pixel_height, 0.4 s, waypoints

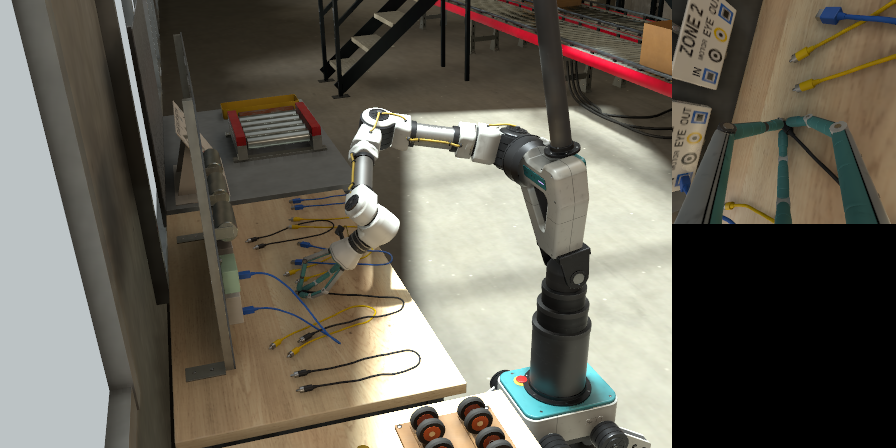R -154 969 1646, -73 67 11, 66 74 -10, 8, tips 0 -7 198, 11 4 199, -11 5 199. Base. Camera 986, -3 43 90, 100 7 0

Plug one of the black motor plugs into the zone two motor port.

R279270059500480504492t500506498i486494494m515493494
